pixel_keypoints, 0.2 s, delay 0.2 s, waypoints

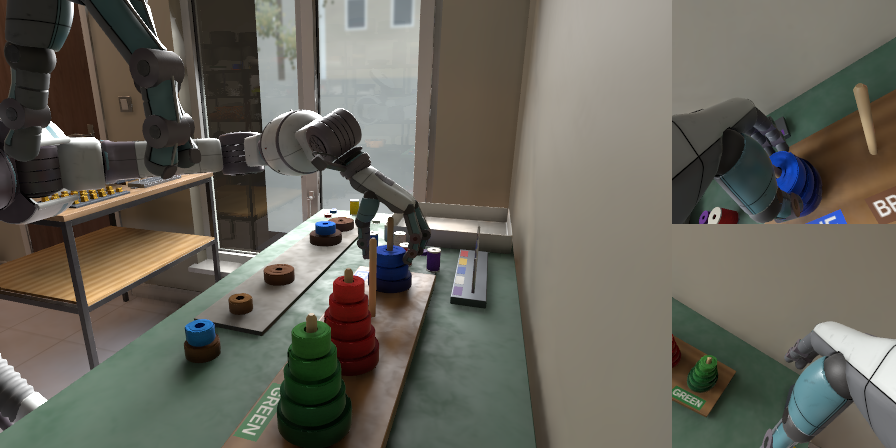R -174 -59 311, 1 96 29, 94 9 -32, 119, tips 21 -14 152, 30 130 154, 6 130 155. L 105 55 855, 2 96 29, -96 -6 27, 60, tips 21 -16 153, 30 -95 154, 5 -98 154. Base. Camera 1246, -1 -96 -29

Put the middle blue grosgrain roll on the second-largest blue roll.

R226115500t500500500 L553450500530537501573543499t500501500i500499500m500499500 B500500500
